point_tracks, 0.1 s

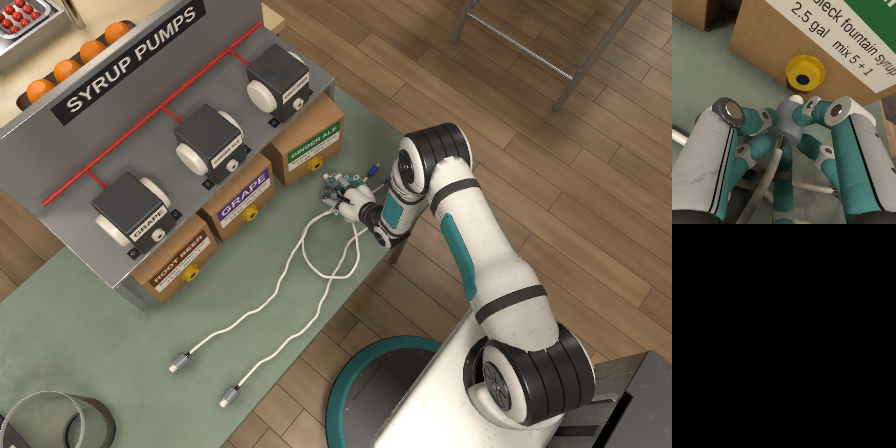R -1 -98 1410, -53 -45 72, 85 -30 44, 24, tips 0 -22 146, 24 -7 146, 11 19 145, -11 14 143, -17 -5 143. Base. Camera 1321, 4 -38 -93
0: (359.8, 205.9, 1.324)
1: (327.8, 189.1, 1.400)
2: (341.7, 184.8, 1.420)
3: (0.000, -0.022, 0.146)
4: (0.024, -0.007, 0.146)
5: (0.011, 0.019, 0.145)
6: (-0.011, 0.014, 0.143)
7: (-0.017, -0.005, 0.143)
base: (0.000, 0.000, 0.000)

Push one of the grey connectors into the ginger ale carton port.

0: (359.9, 205.9, 1.324)
1: (330.3, 188.4, 1.403)
2: (339.4, 185.5, 1.416)
3: (0.000, -0.017, 0.144)
4: (0.018, -0.006, 0.143)
5: (0.009, 0.013, 0.143)
6: (-0.009, 0.014, 0.143)
7: (-0.017, -0.006, 0.143)
